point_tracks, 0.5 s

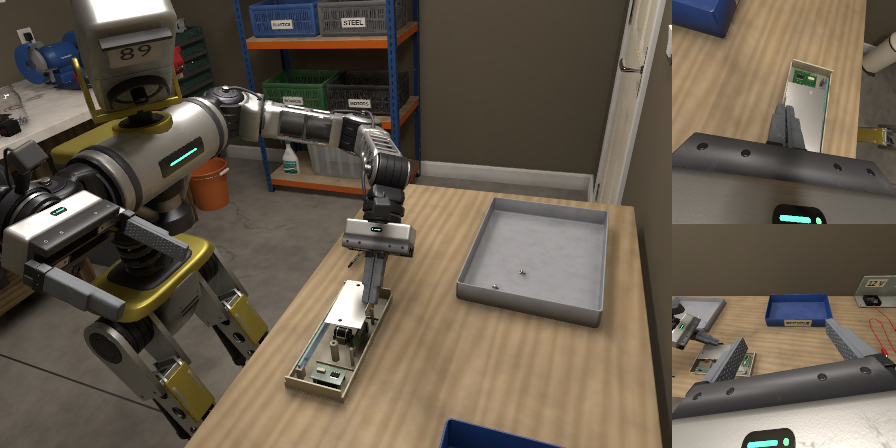R -195 53 519, 90 43 -4, -23 40 -89, 110. L 56 118 815, -16 98 -15, -93 -10 35, 0. Base. Camera 622, -10 -85 -51
0: (43.7, 224.0, 0.524)
1: (177.8, 246.6, 0.576)
2: (105.7, 308.6, 0.461)
10: (380.4, 223.2, 0.833)
11: (363.6, 294.6, 0.819)
12: (375.6, 296.5, 0.812)
base: (0.000, 0.000, 0.000)

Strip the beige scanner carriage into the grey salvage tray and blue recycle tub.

0: (100.6, 257.9, 0.552)
1: (212.6, 265.0, 0.642)
2: (200.3, 321.4, 0.523)
10: (419.7, 196.1, 0.891)
11: (419.6, 263.9, 0.869)
12: (431.3, 263.2, 0.867)
